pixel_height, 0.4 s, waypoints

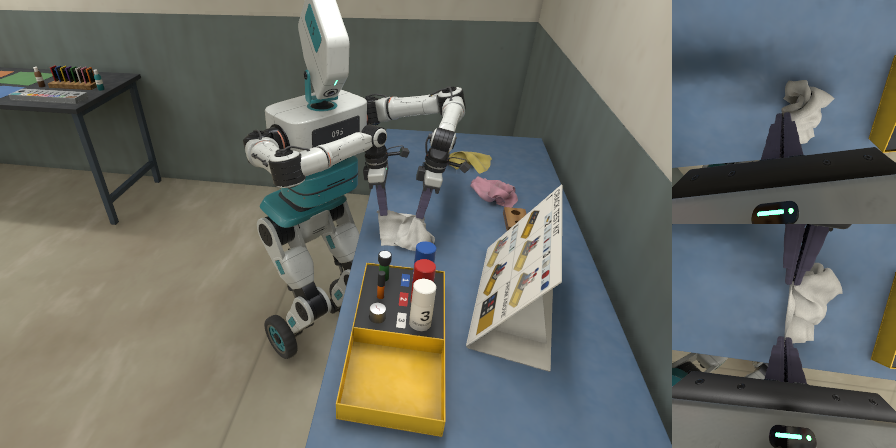R 143 803 1235, 16 99 -3, -18 0 -98, 2. L 258 802 1215, -16 99 2, -15 0 -99, 3. Base. Camera 888, -1 57 82, 100 1 0

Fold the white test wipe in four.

R383211063500500500502 L420214063500497500502 B500500500
